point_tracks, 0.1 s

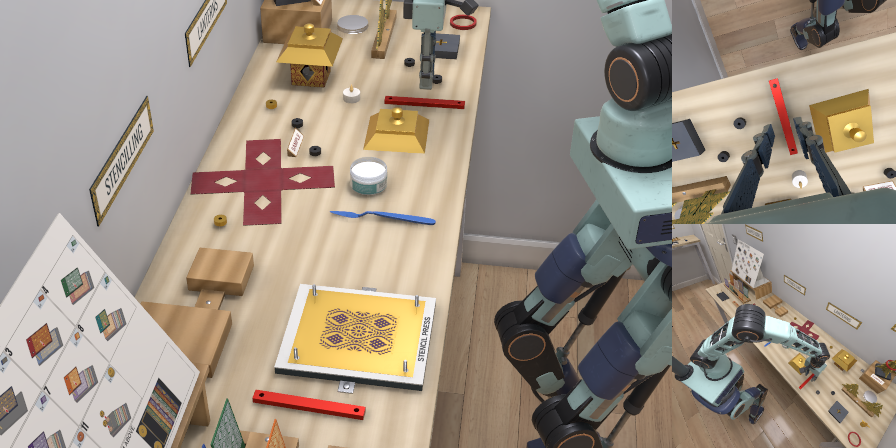R 186 -309 2102, 2 78 63, -16 62 -77, 37. Base. Camera 1157, -3 -78 -63
0: (427.7, 20.0, 2.027)
1: (426.9, 65.8, 2.124)
2: (424.4, 79.9, 2.081)
base: (0.000, 0.000, 0.000)

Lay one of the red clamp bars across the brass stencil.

0: (427.0, 23.9, 2.031)
1: (426.3, 69.8, 2.127)
2: (423.7, 83.0, 2.087)
